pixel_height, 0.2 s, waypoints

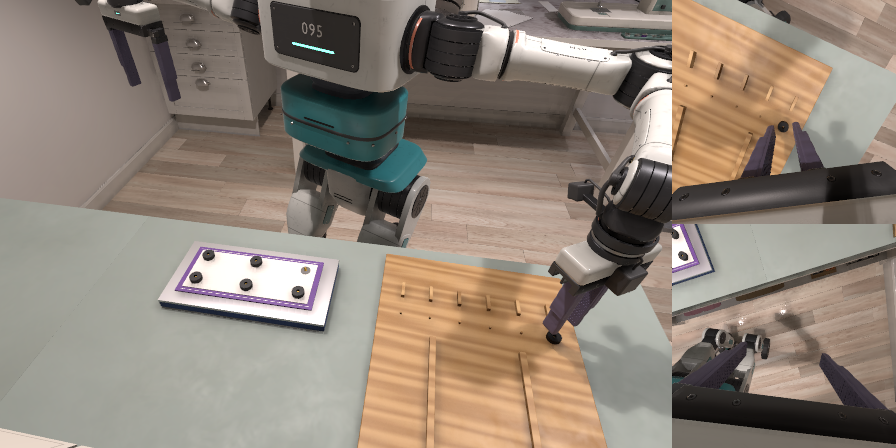R -402 357 842, 0 100 0, -82 0 57, 128. L 357 530 359, 0 100 1, 94 0 35, 31. Base. Camera 587, 0 67 74, 100 0 0

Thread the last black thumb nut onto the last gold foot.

R152086230 L561321051499500500500 B500500500
